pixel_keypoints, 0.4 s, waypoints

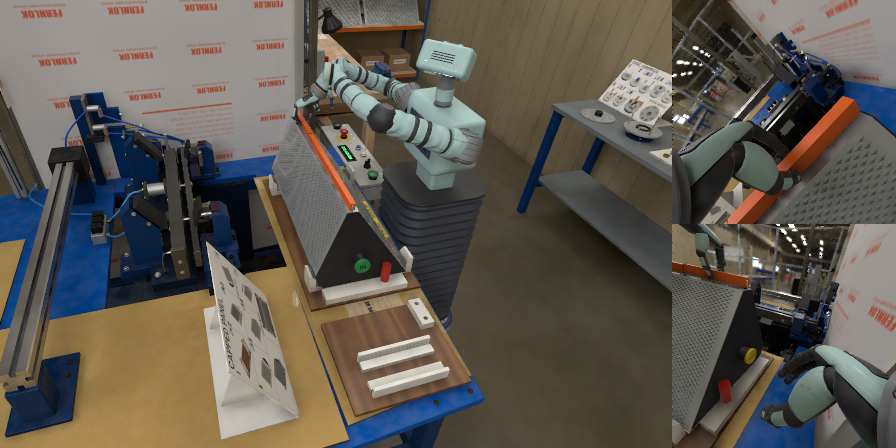R -46 -505 1968, 14 99 9, -95 16 -28, 40, tips 12 13 104, 17 65 105, 4 66 105. L -122 -377 1652, -6 77 63, 96 -14 25, 11, tips 13 -27 104, 17 -51 106, 3 -51 105. Base. Camera 1984, 5 -78 -62

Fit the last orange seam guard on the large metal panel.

R485286500496326501481328499t500500500i500500500m500499500 L466301501472346502461348500t500503500i500497500m500497500 B500500500
